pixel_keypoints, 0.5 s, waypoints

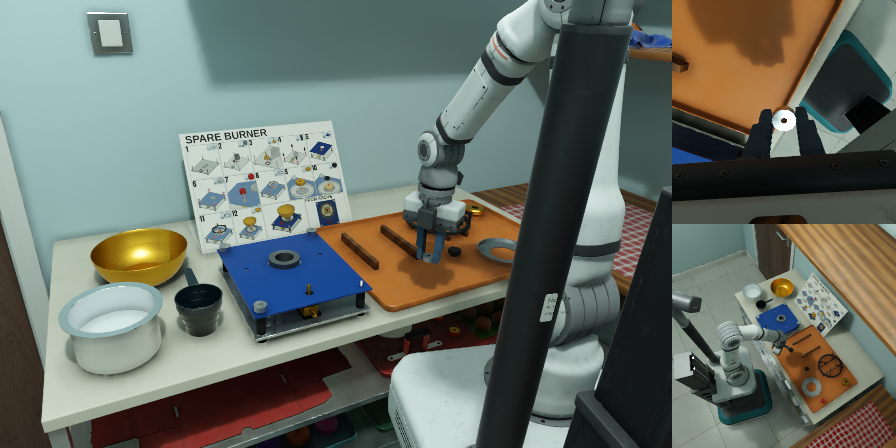R 190 62 1002, -2 91 42, 85 24 -48, 24. Base. Camera 585, 3 -91 -42

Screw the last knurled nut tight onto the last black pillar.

R551481446539566432555563464 B500500500
